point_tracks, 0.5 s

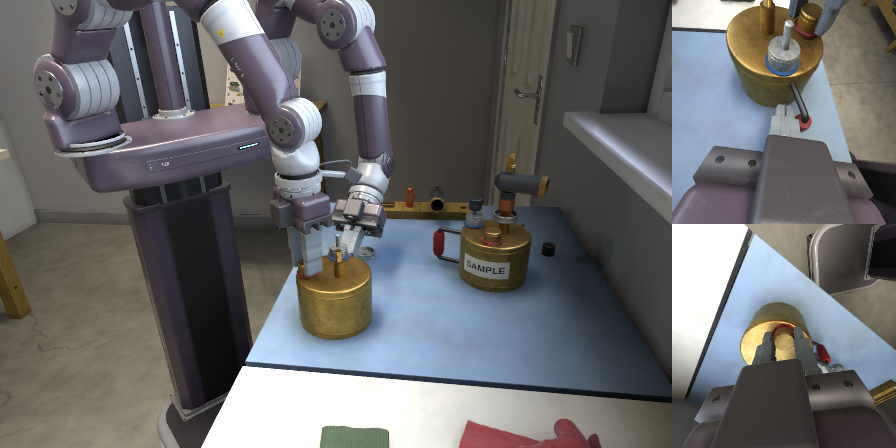R -47 61 757, 6 91 42, -57 -32 76, 29. L 15 73 873, -30 87 -38, -91 -14 40, 1. Base. Camera 486, -5 -91 -42
0: (299.1, 191.5, 0.707)
1: (313.8, 266.9, 0.738)
2: (298.1, 255.4, 0.775)
10: (361.1, 207.0, 0.919)
11: (337.9, 261.6, 0.877)
12: (348.1, 263.5, 0.869)
base: (0.000, 0.000, 0.000)

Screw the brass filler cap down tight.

0: (299.1, 188.6, 0.704)
1: (315.8, 266.3, 0.730)
2: (296.2, 251.2, 0.779)
10: (365.8, 205.1, 0.914)
11: (341.6, 259.8, 0.873)
12: (354.3, 262.1, 0.863)
